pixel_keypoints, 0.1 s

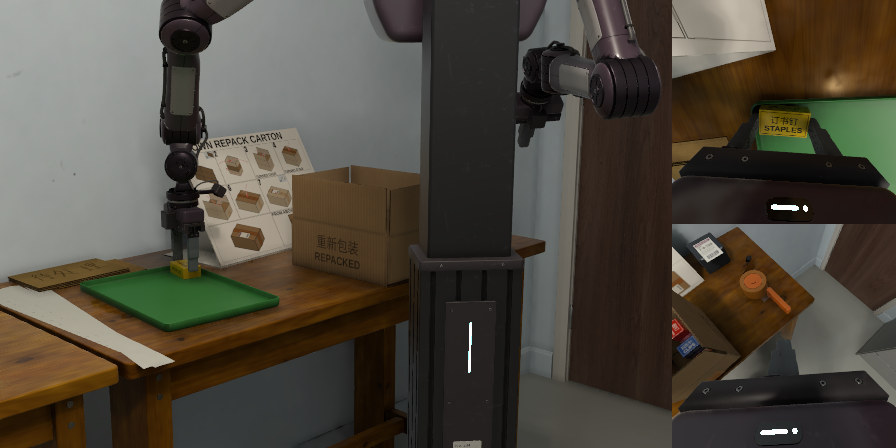R 399 -178 1951, -4 64 77, 99 -9 12, 0. L -320 80 1948, 0 98 21, 54 17 -82, 69. Base. Camera 520, 0 -98 -21

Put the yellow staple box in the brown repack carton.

R697311500 L349459499358548501343536497 B500500500
